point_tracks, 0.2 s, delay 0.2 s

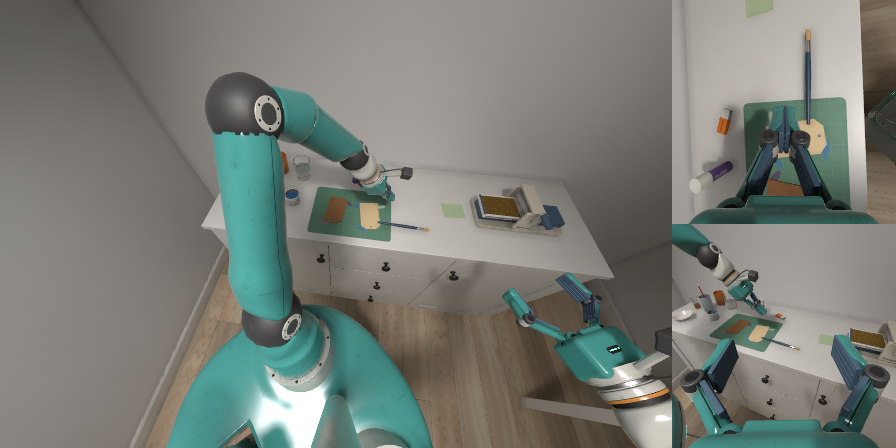R 343 102 386, -24 -73 64, 97 -21 11, 96. L 170 -86 709, 56 33 76, -21 94 -26, 0. Camera 691, 0 -55 -84
0: (604.1, 360.8, 0.309)
1: (504.2, 290.8, 0.379)
2: (562.8, 274.4, 0.392)
10: (372.6, 177.2, 0.618)
11: (388.3, 198.6, 0.707)
12: (389.3, 192.8, 0.712)

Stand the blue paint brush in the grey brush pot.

0: (604.0, 360.5, 0.309)
1: (504.1, 290.6, 0.380)
2: (562.7, 274.2, 0.393)
10: (371.2, 182.6, 0.649)
11: (387.7, 210.7, 0.720)
12: (389.5, 195.4, 0.743)
